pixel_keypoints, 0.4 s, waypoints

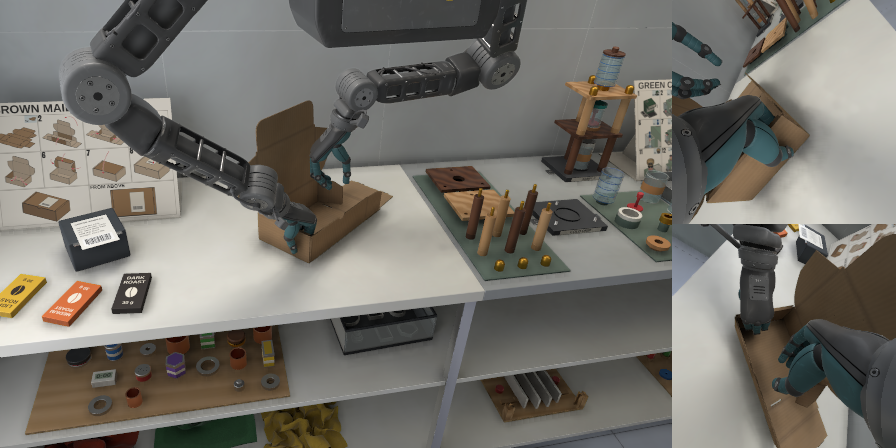R 2 -100 1266, 29 77 56, -96 26 14, 26, tips 15 26 124, 21 68 125, 4 67 125, -12 68 122. L -89 54 1246, -12 77 62, -77 32 -55, 3, tips 16 -38 124, 18 -57 126, 4 -54 125, -12 -51 121. Base. Camera 762, 5 -83 -55

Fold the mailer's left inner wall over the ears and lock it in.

R484369500508432500491439499t500500500i500500500m500500500r500500500 L463471503457533506463529501t501473488i502520491m501506497r500502499 B500500500
